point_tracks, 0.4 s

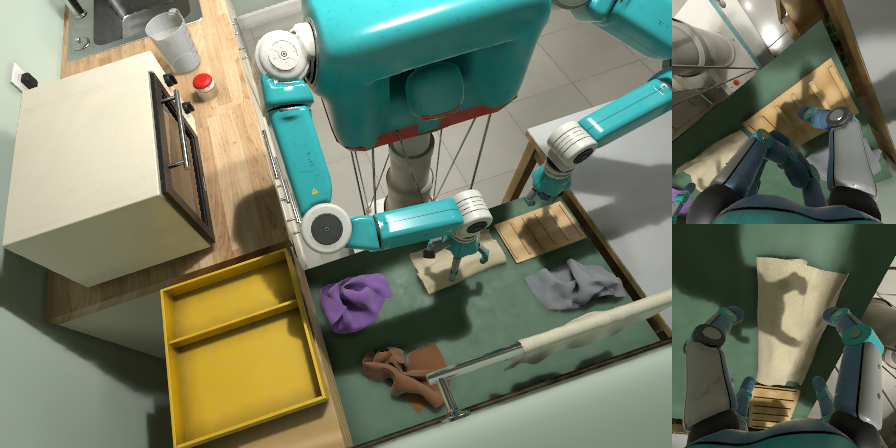R 294 74 983, 14 46 88, 29 -87 40, 110, tips 0 -62 123, 60 0 123, 0 61 123, -62 0 123. L 510 -64 1006, 14 46 87, 89 -44 9, 35, tips 0 28 123, -17 0 77, 0 -20 123, 12 0 98. Base. Camera 1773, -14 -46 -88
0: (462.2, 231.9, 0.878)
1: (450.7, 277.7, 0.957)
2: (459.8, 230.1, 1.009)
3: (0.000, -0.062, 0.123)
4: (0.060, 0.000, 0.123)
5: (0.000, 0.061, 0.123)
6: (-0.062, 0.000, 0.123)
10: (555.0, 169.6, 0.901)
11: (548.0, 192.7, 1.009)
12: (529.5, 202.2, 1.004)
13: (0.000, 0.028, 0.123)
14: (-0.017, 0.000, 0.077)
15: (0.000, -0.020, 0.123)
16: (0.012, 0.000, 0.098)
base: (0.000, 0.000, 0.000)

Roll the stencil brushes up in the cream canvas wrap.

0: (465.6, 238.0, 0.896)
1: (452.8, 281.3, 0.977)
2: (464.0, 237.0, 1.026)
3: (0.000, -0.060, 0.124)
4: (0.054, 0.000, 0.124)
5: (0.000, 0.053, 0.124)
6: (-0.054, 0.000, 0.124)
10: (555.0, 169.7, 0.901)
11: (547.9, 192.7, 1.009)
12: (529.5, 202.2, 1.004)
14: (-0.017, 0.000, 0.079)
16: (0.019, 0.000, 0.088)
base: (0.000, 0.000, 0.001)
